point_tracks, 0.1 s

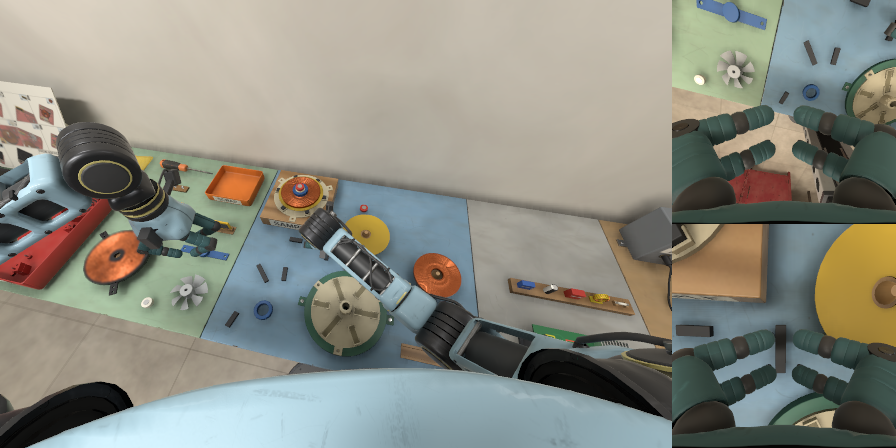R -20 55 719, 6 20 98, 99 11 -8, 14, tips 19 -15 109, 19 15 109, -19 15 108, -19 -15 108. L -274 47 471, 0 54 84, 100 -5 4, 14, tips 19 15 109, 19 -15 109, -19 -15 109, -19 15 109. Base. Head -4 57. Camera 672, 0 -54 -84
0: (324.1, 235.6, 0.601)
1: (322.7, 241.1, 0.720)
2: (334.0, 242.5, 0.717)
3: (0.019, -0.015, 0.109)
4: (0.019, 0.015, 0.109)
5: (-0.019, 0.015, 0.108)
6: (-0.019, -0.015, 0.108)
10: (153.5, 210.7, 0.370)
11: (201.3, 246.8, 0.472)
12: (183.2, 247.8, 0.470)
13: (0.019, 0.015, 0.109)
14: (0.019, -0.015, 0.109)
15: (-0.019, -0.015, 0.109)
16: (-0.019, 0.015, 0.109)
base: (0.000, 0.000, 0.000)
head: (-0.064, 0.995)

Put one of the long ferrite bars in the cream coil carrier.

0: (323.4, 233.3, 0.610)
1: (321.8, 238.7, 0.729)
2: (333.3, 240.3, 0.726)
4: (0.019, 0.016, 0.109)
5: (-0.019, 0.016, 0.109)
6: (-0.019, -0.016, 0.109)
10: (153.5, 210.8, 0.370)
11: (201.5, 246.8, 0.471)
12: (183.0, 247.9, 0.470)
14: (0.019, -0.016, 0.109)
15: (-0.019, -0.016, 0.109)
16: (-0.019, 0.016, 0.109)
head: (-0.061, 0.996)
